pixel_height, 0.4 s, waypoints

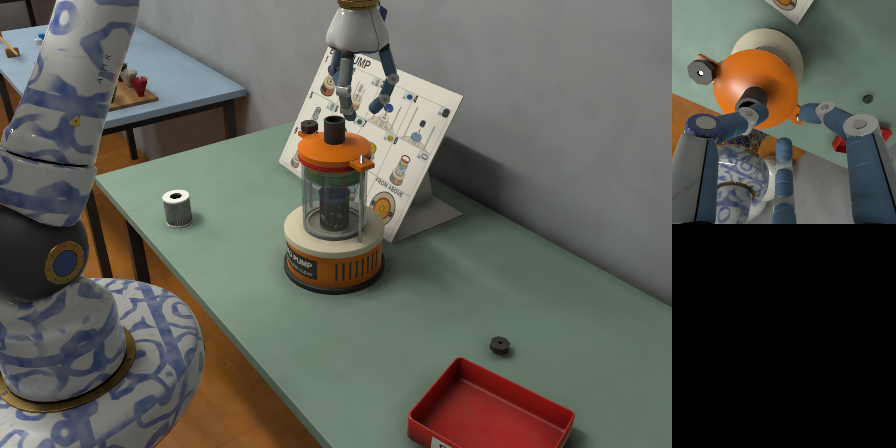R 34 354 909, 1 100 0, 60 -1 -80, 36, tips 0 -26 147, 22 13 146, -23 13 147. Base. Camera 665, 0 53 85, 100 0 0

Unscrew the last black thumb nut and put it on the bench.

R311090308501559500501i501500500m500500500 B500500500
